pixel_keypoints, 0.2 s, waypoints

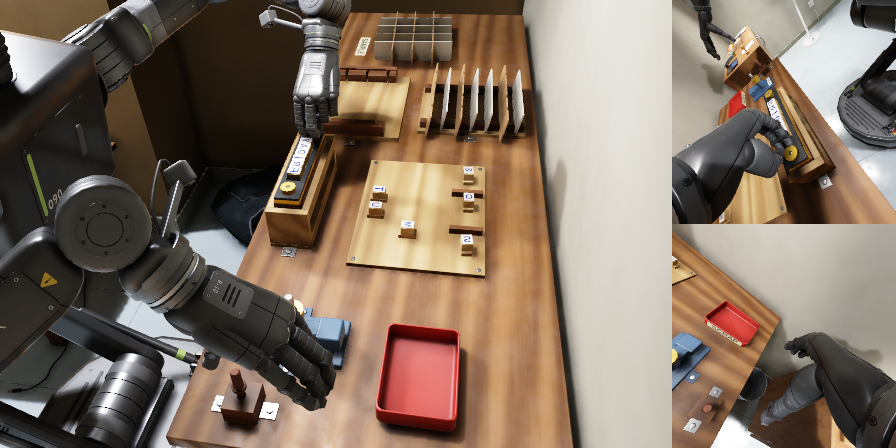R -70 143 586, 5 75 66, 98 8 -18, 96, tips 15 -12 123, 21 106 124, 4 106 125, -13 107 122, -28 104 102. L -43 -171 1064, 6 76 65, 20 -65 74, 0, tips 4 -49 117, 23 -58 124, 5 -54 122, -11 -43 56, -22 -42 51. Base. Camera 1480, -6 -75 -66

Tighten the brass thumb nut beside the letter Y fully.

R409588499374700499484722499 L467266502475352504471362500t514483492i497515494m500510495r500500500l501501500
